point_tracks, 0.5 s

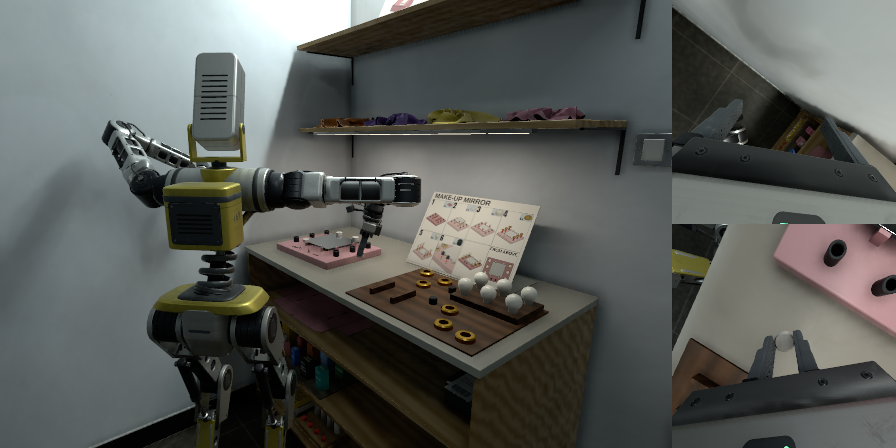R 88 97 1409, -29 92 25, 14 -22 97, 26. L -563 -16 1539, -29 88 37, 47 -20 86, 110. Base. Camera 493, -1 -97 -22
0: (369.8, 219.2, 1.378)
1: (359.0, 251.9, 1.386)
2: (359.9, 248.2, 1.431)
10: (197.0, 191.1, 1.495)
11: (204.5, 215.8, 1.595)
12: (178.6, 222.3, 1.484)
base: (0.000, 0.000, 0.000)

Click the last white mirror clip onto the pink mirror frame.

0: (345.3, 211.7, 1.479)
1: (336.6, 242.0, 1.490)
2: (335.8, 240.6, 1.509)
10: (197.0, 191.2, 1.495)
11: (204.5, 215.9, 1.595)
12: (178.6, 222.3, 1.484)
